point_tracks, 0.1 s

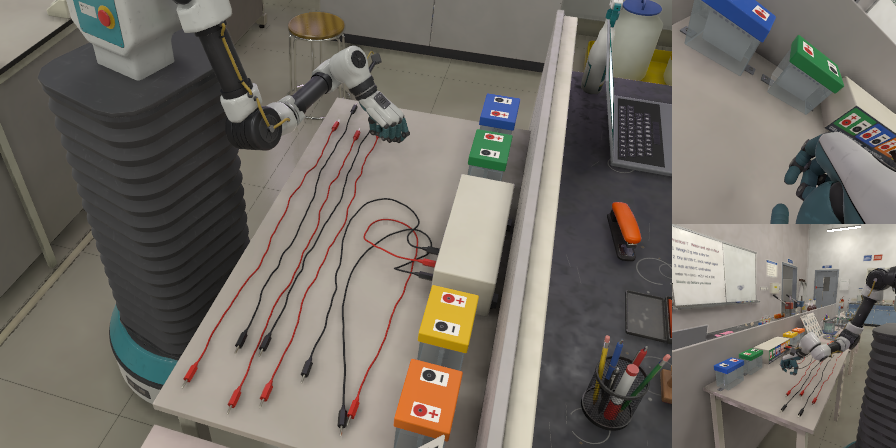R 132 -212 1667, 2 75 66, 85 34 -41, 11, tips 17 29 107, 17 66 107, 6 44 74, -10 40 66, -21 39 59. Base. Camera 1019, 0 -74 -67
0: (388.4, 98.9, 1.588)
1: (381.3, 138.3, 1.673)
2: (392.0, 141.8, 1.661)
3: (0.017, 0.029, 0.107)
4: (0.017, 0.066, 0.107)
5: (0.006, 0.044, 0.074)
6: (-0.010, 0.040, 0.066)
7: (-0.021, 0.039, 0.059)
base: (0.000, 0.000, 0.000)

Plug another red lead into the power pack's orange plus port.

0: (381.7, 90.9, 1.626)
1: (373.9, 129.8, 1.712)
2: (385.3, 132.4, 1.703)
3: (0.017, 0.028, 0.107)
5: (0.006, 0.043, 0.073)
